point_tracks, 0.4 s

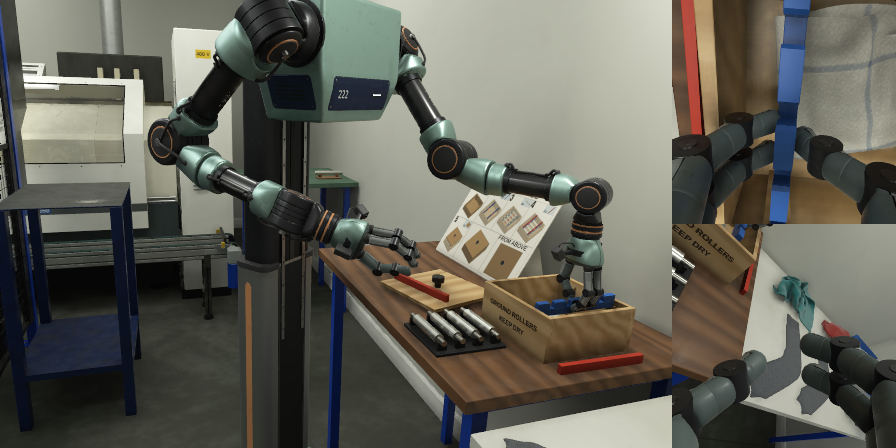R 131 73 958, 91 41 -3, 26 -62 -74, 22, tips 0 -20 145, 12 19 146, -12 19 146. L 517 169 1117, -3 97 24, -34 -23 91, 5, tips 0 13 144, 12 -10 147, -12 -10 146. Base. Camera 525, 3 -97 -24
0: (346.8, 235.9, 0.961)
1: (402.0, 268.7, 0.973)
2: (410.2, 255.8, 0.942)
3: (0.000, -0.020, 0.145)
4: (0.012, 0.019, 0.146)
5: (-0.012, 0.019, 0.146)
10: (582.9, 248.0, 1.088)
11: (570.5, 299.2, 1.128)
12: (579.4, 303.6, 1.105)
13: (0.000, 0.013, 0.144)
14: (0.012, -0.010, 0.147)
15: (-0.012, -0.010, 0.146)
base: (0.000, 0.000, 0.000)

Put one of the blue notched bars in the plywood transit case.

0: (347.2, 236.0, 0.961)
1: (402.4, 268.9, 0.973)
2: (410.6, 256.0, 0.942)
3: (0.000, -0.021, 0.145)
10: (575.0, 258.5, 1.109)
11: (568.9, 311.5, 1.134)
12: (576.0, 314.1, 1.115)
13: (0.000, -0.016, 0.127)
14: (0.012, 0.016, 0.132)
15: (-0.012, 0.014, 0.133)
